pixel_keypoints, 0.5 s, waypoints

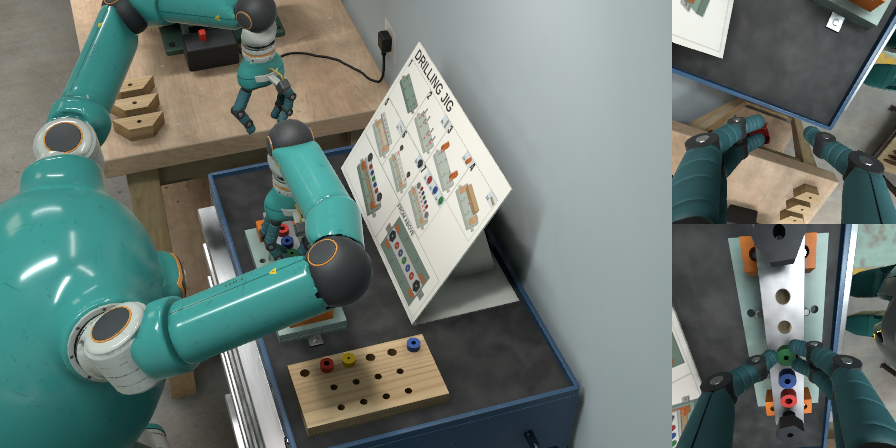R -72 45 1755, -1 73 69, -96 18 -21, 12, tips 0 -15 145, 12 13 147, -12 16 146. L -133 -194 1941, 2 72 69, -82 40 -40, 42, tips 0 30 146, 12 -29 146, -12 -29 147. Base. Camera 1313, -2 -73 -69

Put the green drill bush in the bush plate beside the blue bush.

R455460500471535501443543499t500491500i500510500m500508500 Lt500500500i500500500m500500500 B500500500
